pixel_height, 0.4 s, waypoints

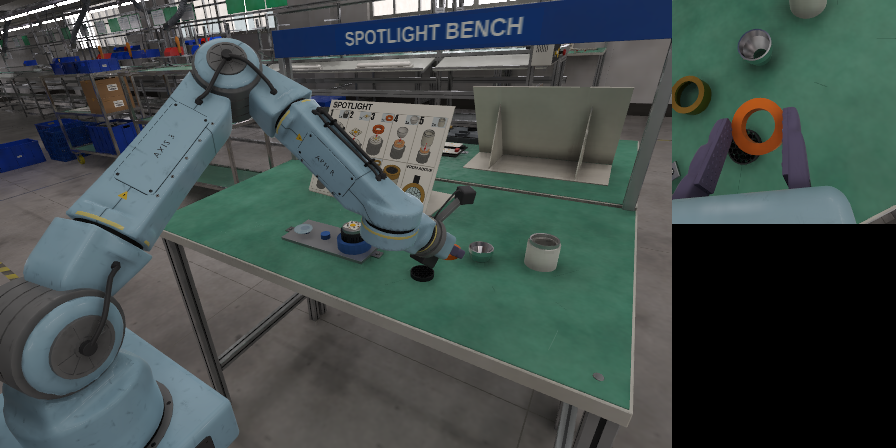R 189 370 577, 66 61 43, 55 0 -84, 46. Base. Camera 457, -4 46 89, 100 8 0

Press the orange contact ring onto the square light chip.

R382221099500472500490 B500500500
